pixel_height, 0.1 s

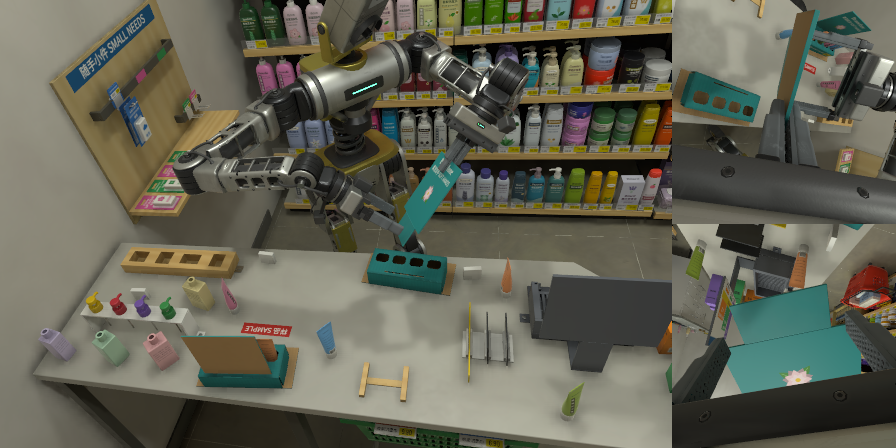R 8 741 783, 78 61 -15, -10 36 93, 110. L 130 658 828, -62 70 -34, -77 -61 16, 2. Base. Camera 1027, -10 68 72, 99 15 0

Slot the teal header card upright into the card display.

R385214295500500500500 L446167369500500500501 B500500500
